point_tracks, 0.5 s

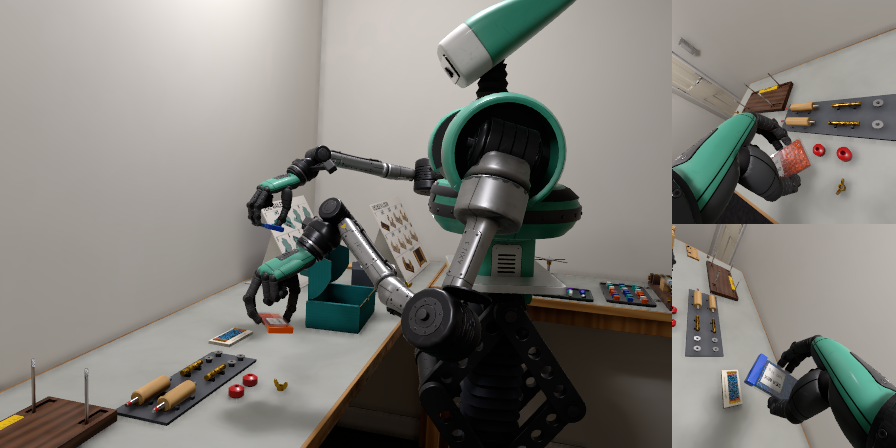R -169 -3 1558, -24 97 0, -81 -19 -56, 42, tips 15 18 124, 24 75 125, 7 75 125, -10 43 56, -22 42 51. L -122 171 1180, -12 99 8, 92 8 39, 42, tips 15 -16 124, 24 -73 125, 6 -73 125, -10 -43 56, -22 -42 51. Base. Camera 1292, 5 -99 -14
0: (278.0, 174.3, 1.558)
1: (277.3, 224.1, 1.575)
2: (255.6, 219.2, 1.541)
3: (0.015, 0.018, 0.124)
4: (0.024, 0.075, 0.125)
5: (0.007, 0.075, 0.125)
6: (-0.010, 0.043, 0.056)
7: (-0.022, 0.042, 0.051)
10: (277.1, 251.0, 1.170)
11: (285.4, 314.8, 1.192)
12: (253.9, 314.0, 1.168)
13: (0.015, -0.016, 0.124)
14: (0.024, -0.073, 0.125)
15: (0.006, -0.073, 0.125)
16: (-0.010, -0.043, 0.056)
17: (-0.022, -0.042, 0.051)
base: (0.000, 0.000, 0.000)

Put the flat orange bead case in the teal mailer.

0: (278.6, 174.1, 1.558)
1: (275.2, 223.3, 1.572)
2: (258.7, 219.5, 1.545)
3: (0.016, 0.029, 0.122)
4: (0.023, 0.071, 0.124)
5: (0.006, 0.069, 0.124)
6: (-0.010, 0.044, 0.056)
7: (-0.021, 0.042, 0.051)
10: (277.7, 250.6, 1.171)
11: (282.2, 314.3, 1.189)
12: (258.3, 313.6, 1.171)
13: (0.016, -0.029, 0.122)
14: (0.023, -0.066, 0.124)
15: (0.006, -0.066, 0.123)
base: (-0.041, -0.096, -0.240)
